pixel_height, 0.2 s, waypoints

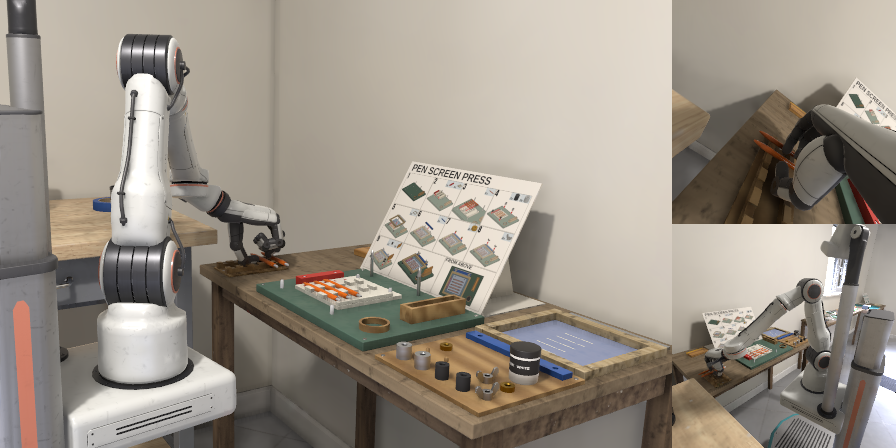R -167 447 1727, 24 96 15, 80 -28 53, 6, tips 25 47 155, 26 87 156, 9 62 106, -14 57 94, -31 56 84. Base. Camera 455, 1 20 98, 100 -3 0

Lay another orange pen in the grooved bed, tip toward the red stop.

R263261008500500500496t500504500i500497500m500500500r500500500l500500500
